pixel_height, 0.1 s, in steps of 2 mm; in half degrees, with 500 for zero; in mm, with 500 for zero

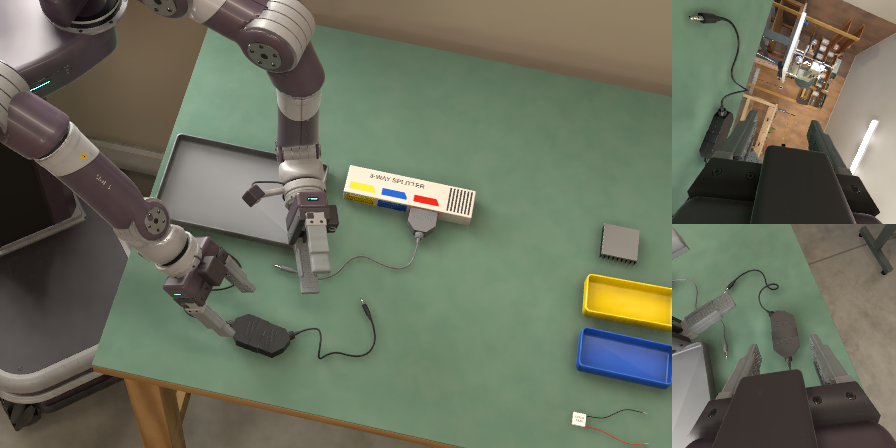R -68 1565 732, 58 78 -23, -36 -1 -93, 70. L 54 1530 773, 14 8 -99, 16 -98 -6, 72. Camera 2427, 5 87 49, 100 -6 0

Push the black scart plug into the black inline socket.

R229299443500500501500 L314275448500500500500
